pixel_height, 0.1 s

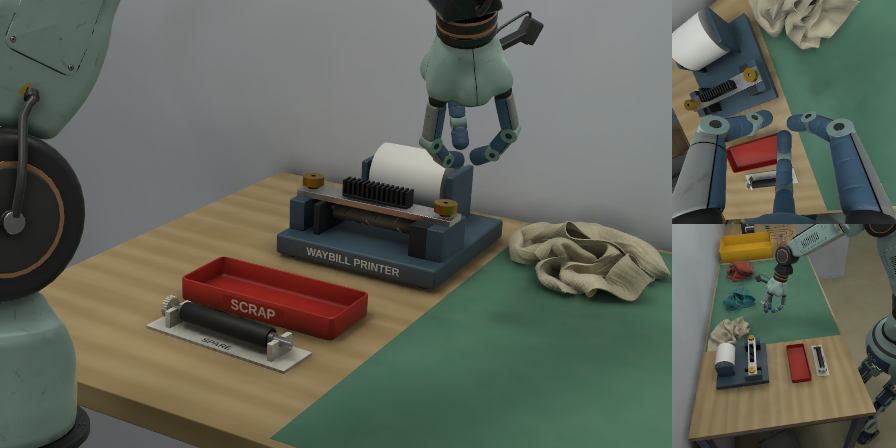R 151 329 1153, 10 93 37, 15 35 -93, 16, tips 0 -23 143, 11 6 141, -11 7 141. Base. Camera 519, 1 34 94, 100 -4 0

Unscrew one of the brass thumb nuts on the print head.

R463146186488521510507t500497503i512507505m488507505 B500500500
